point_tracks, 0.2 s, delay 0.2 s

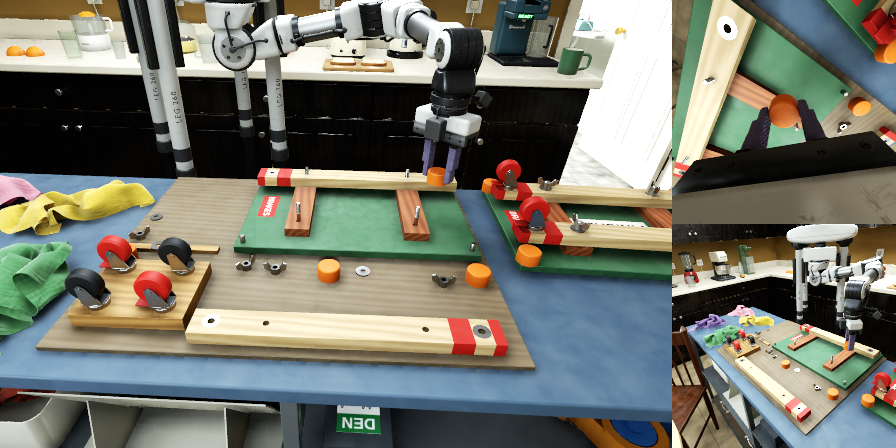R 200 -101 782, -2 85 53, 69 40 -61, 39. Base. Camera 1263, 2 -84 -54
0: (447.5, 110.7, 0.718)
1: (424.9, 167.0, 0.800)
2: (450.1, 176.5, 0.764)
base: (0.000, 0.000, 0.000)

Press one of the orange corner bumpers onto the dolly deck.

0: (454.8, 96.1, 0.795)
1: (440.9, 151.5, 0.864)
2: (449.5, 154.0, 0.853)
